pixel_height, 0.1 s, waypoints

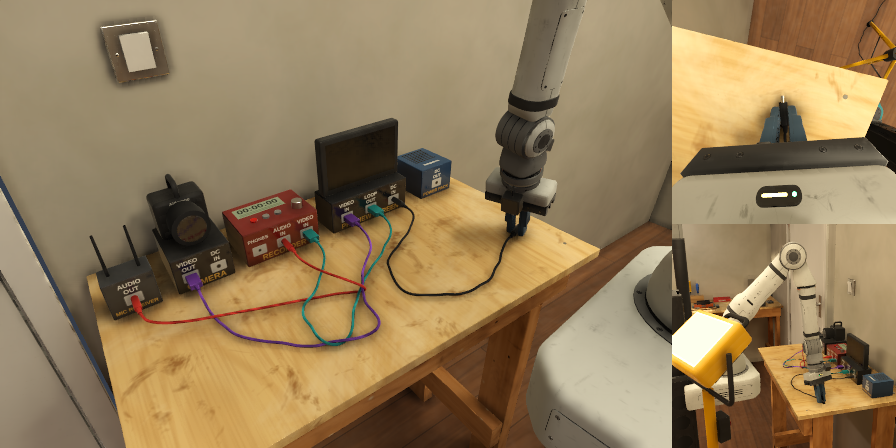R 328 486 726, 17 96 21, 77 0 -64, 11. Base. Camera 500, -3 53 84, 100 6 0

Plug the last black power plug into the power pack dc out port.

R516226015500500500489 B499500500
